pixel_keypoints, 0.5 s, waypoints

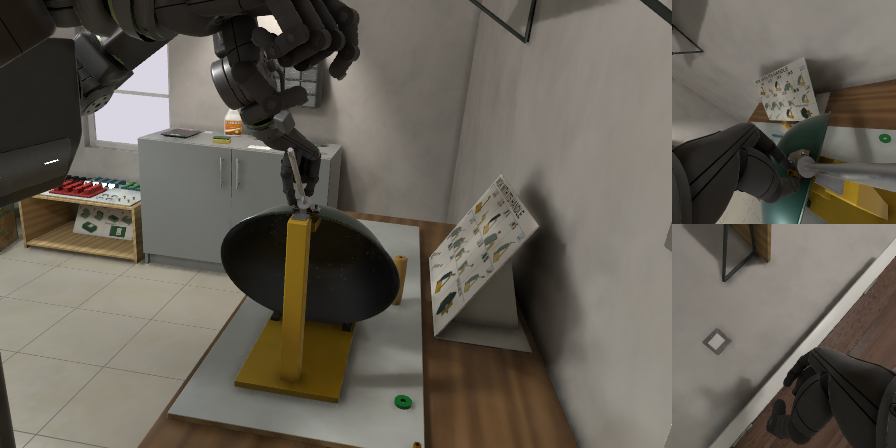R -8 -90 345, 57 80 18, 81 -50 -30, 10, tips 14 23 90, 14 56 92, 5 36 62, -9 34 55, -18 33 50. L -58 -43 776, -8 94 33, -70 18 -69, 5, tips 13 -26 105, 13 -52 106, 5 -36 61, -8 -34 55, -18 -33 49. Base. Camera 538, 8 -94 -33

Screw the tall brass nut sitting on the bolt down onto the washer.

R381105498472321496502288500t500499501i500500500m500500499r500500500l500500499 L467344499457461502466458497t500494500i501509500m500500501r500500500l500500500 B500500500
